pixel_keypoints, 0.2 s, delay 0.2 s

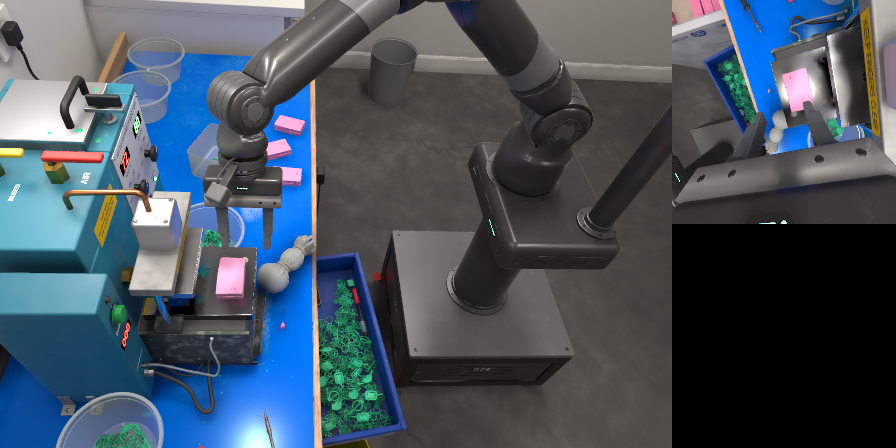R -142 25 776, -7 84 54, -100 -2 -8, 54. Camera 856, 8 -62 -78

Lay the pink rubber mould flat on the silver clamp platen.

R422404477447510480400508479
